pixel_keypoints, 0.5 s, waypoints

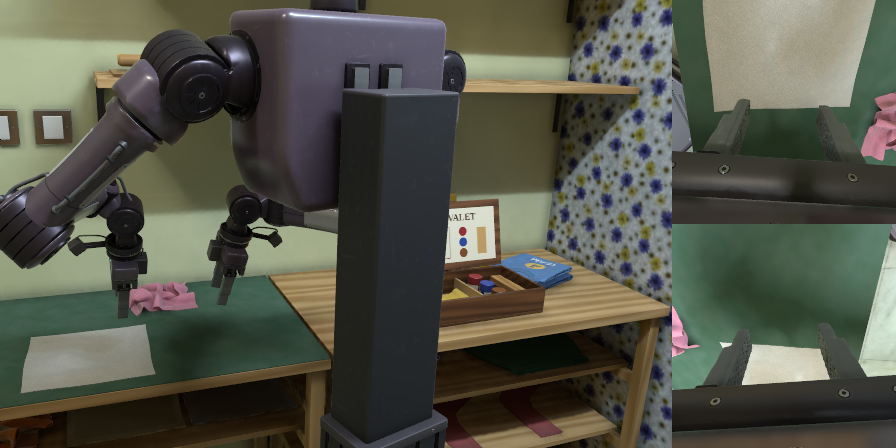R -252 144 1379, -31 88 35, 33 45 -83, 60. L -439 158 1305, -20 85 50, -33 -53 78, 60. Base. Camera 662, 4 -96 -27

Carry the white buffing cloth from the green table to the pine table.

R398525500380583500387613500 L289542500285596500288632500 B539605499
